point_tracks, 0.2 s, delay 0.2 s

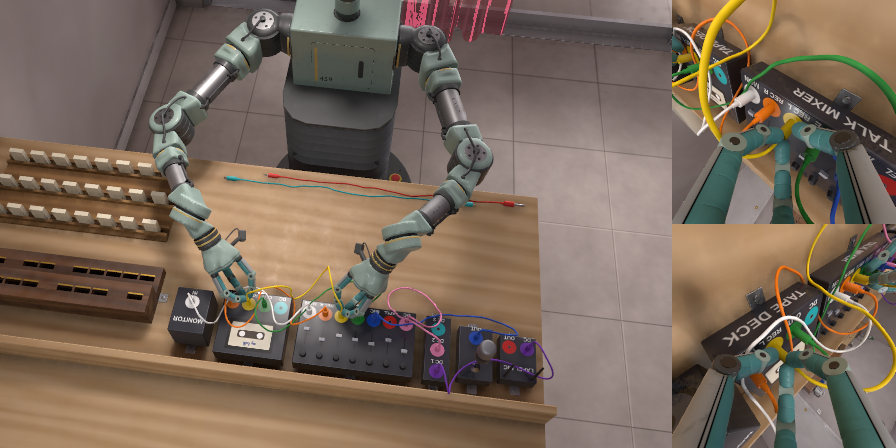R -218 170 1547, 48 83 29, 37 12 -92, 8, tips 0 -16 147, 8 6 144, -7 8 143. L 21 199 1536, -52 71 47, 55 -14 82, 10, tips 0 19 147, 8 -5 143, -9 -7 143. Base. Camera 1511, 1 -50 -87
0: (216.8, 253.5, 1.512)
1: (242.2, 293.1, 1.560)
2: (245.0, 295.7, 1.534)
3: (0.000, -0.016, 0.147)
4: (0.008, 0.006, 0.144)
5: (-0.007, 0.008, 0.143)
10: (371.6, 273.1, 1.479)
11: (347.3, 305.6, 1.548)
12: (340.4, 308.8, 1.523)
13: (0.000, 0.019, 0.147)
14: (0.008, -0.005, 0.143)
15: (-0.009, -0.007, 0.143)
base: (0.000, 0.000, 0.000)

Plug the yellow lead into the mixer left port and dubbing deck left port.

0: (216.9, 254.9, 1.504)
1: (241.3, 293.4, 1.563)
2: (246.0, 298.0, 1.521)
3: (0.000, -0.019, 0.147)
4: (0.020, 0.011, 0.147)
5: (-0.020, 0.010, 0.148)
10: (370.9, 274.2, 1.474)
11: (349.2, 305.3, 1.552)
12: (337.9, 310.7, 1.513)
13: (0.000, 0.020, 0.146)
14: (0.021, -0.013, 0.148)
15: (-0.021, -0.011, 0.148)
